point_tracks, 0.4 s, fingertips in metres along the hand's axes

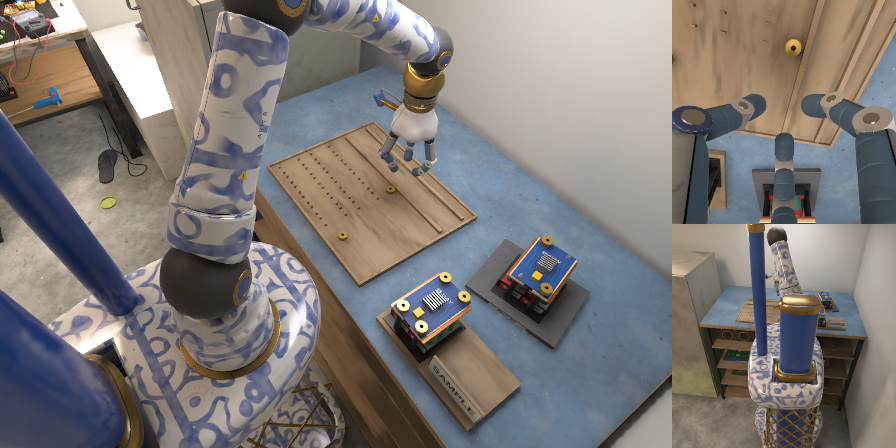R 147 -126 877, -2 62 79, 96 -20 18, 34, tips 0 -25 147, 22 13 146, -22 13 146. Base. Camera 1597, 2 -61 -79
0: (415.1, 115.9, 0.783)
1: (393.3, 165.1, 0.872)
2: (417.5, 160.6, 0.882)
3 thumb: (0.000, -0.025, 0.147)
4 index: (0.022, 0.013, 0.146)
5 middle: (-0.022, 0.013, 0.146)
base: (0.000, 0.000, 0.000)

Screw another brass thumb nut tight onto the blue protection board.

0: (397.0, 128.2, 0.843)
1: (379.7, 175.3, 0.929)
2: (398.9, 166.3, 0.948)
3 thumb: (0.000, -0.026, 0.147)
